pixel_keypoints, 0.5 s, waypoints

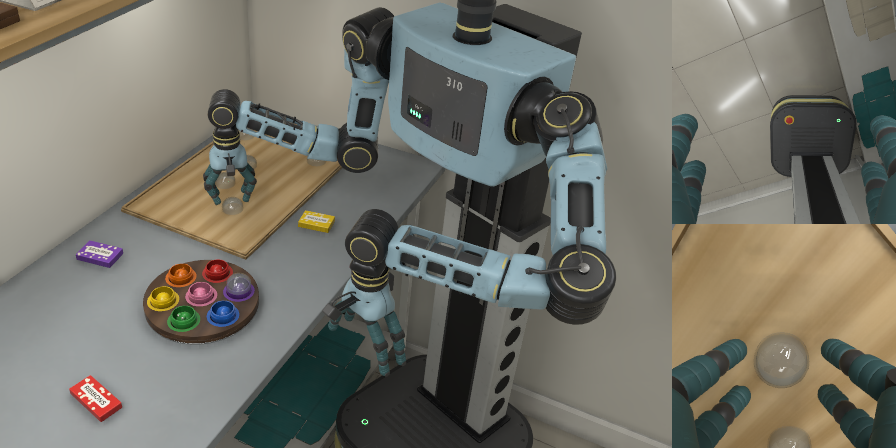R -245 -71 1759, -2 81 59, -98 11 -18, 49, tips 19 -32 131, 19 33 131, -19 33 131, -19 -33 130. L 51 198 1276, -2 80 59, -64 -47 61, 112, tips 19 66 131, 19 -66 131, -19 -66 131, -19 66 131. Base. Camera 1051, 2 -80 -59

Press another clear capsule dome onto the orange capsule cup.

R391384504410447504379453504t500500500i500501500m500500500r500500500 L532593500 B500500500
